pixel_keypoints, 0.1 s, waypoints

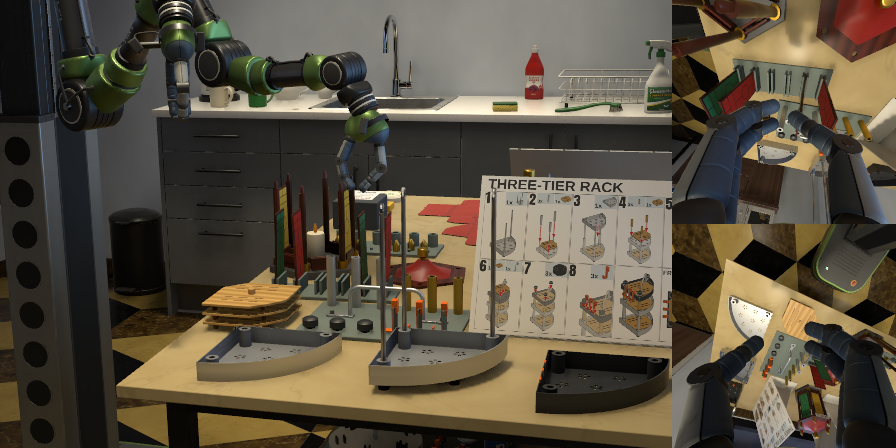R -270 -199 1883, 2 98 22, -22 -21 95, 45, tips 0 -31 145, 12 31 147, -12 31 147. L 44 -82 2209, -17 98 4, 96 18 -23, 9, tips 0 13 144, 12 -13 147, -12 -13 147. Base. Camera 639, -2 -97 -22

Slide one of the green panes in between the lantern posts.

R342225500347332502344326499t500500500i500500499m500500499 L533371479532461479515457480t500501500i500499501m500499501 B500500500
